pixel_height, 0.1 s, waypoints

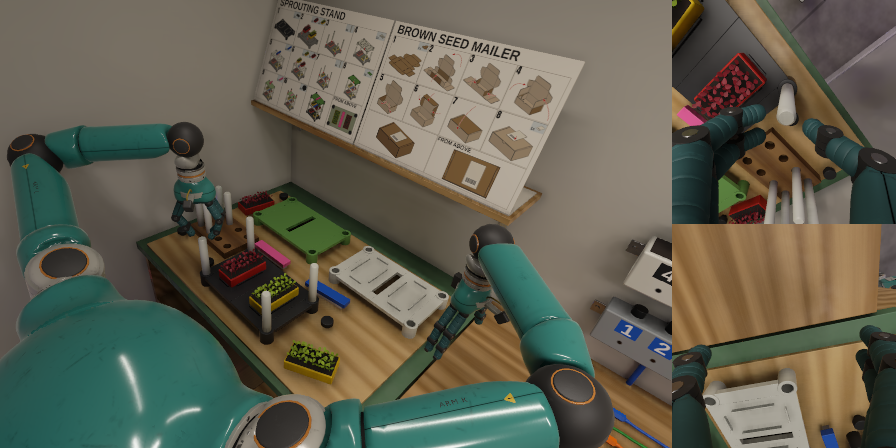R 305 646 566, -1 100 0, -80 -1 -60, 126, tips 0 -75 146, 12 74 147, -12 74 147. L -277 592 794, 3 100 1, -100 3 -5, 32, tips 0 25 145, 12 -24 146, -12 -24 146. Base. Camera 768, 5 57 82, 100 -8 0

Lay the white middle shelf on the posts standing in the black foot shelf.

R457332123500498500500 L204222196499497500522t500515500i500485500m500485500 B500500500
